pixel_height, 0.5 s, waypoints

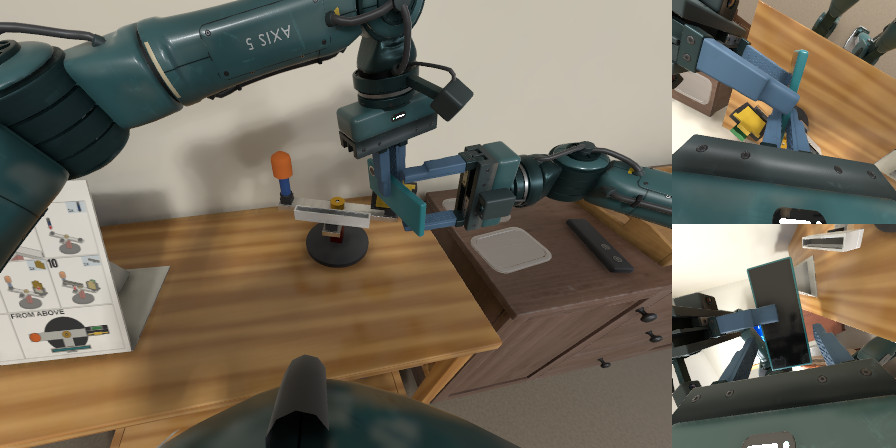R 105 225 288, -98 18 -6, 18 98 1, 78. L 79 218 318, 18 98 1, -90 17 -40, 9. Base. Head -6 43. Camera 487, 0 68 73, 100 0 0

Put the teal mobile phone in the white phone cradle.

R439196268500500500500 L372182261497473504491 B500500500 E501500
